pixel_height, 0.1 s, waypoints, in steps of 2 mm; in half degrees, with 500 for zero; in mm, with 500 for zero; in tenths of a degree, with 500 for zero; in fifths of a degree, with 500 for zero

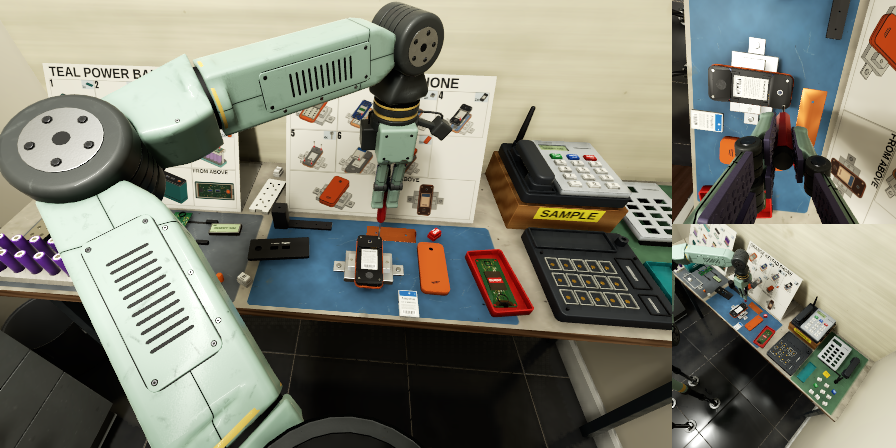R 84 370 439, 0 100 0, -5 0 100, 13. Base. Head 4 45. Camera 1319, 0 71 70, 100 0 0

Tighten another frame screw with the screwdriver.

R383194474500441500487 B500500500 E497499
